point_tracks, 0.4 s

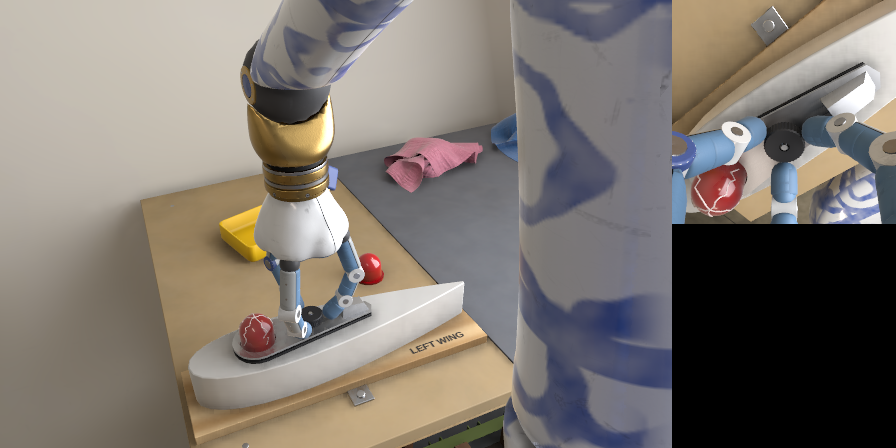R -28 93 580, 5 85 52, 70 34 -63, 28, tips 0 -22 147, 19 11 146, -19 11 146. Base. Camera 1306, -5 -85 -52
0: (299.2, 213.2, 0.518)
1: (294.0, 300.3, 0.595)
2: (324.0, 320.2, 0.565)
3: (0.000, -0.022, 0.147)
4: (0.019, 0.011, 0.146)
5: (-0.019, 0.011, 0.146)
base: (0.000, 0.000, 0.000)

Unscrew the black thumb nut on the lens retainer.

0: (299.4, 215.6, 0.519)
1: (296.4, 303.7, 0.594)
2: (321.6, 320.4, 0.569)
3: (0.000, -0.017, 0.146)
4: (0.016, 0.009, 0.146)
5: (-0.012, 0.007, 0.146)
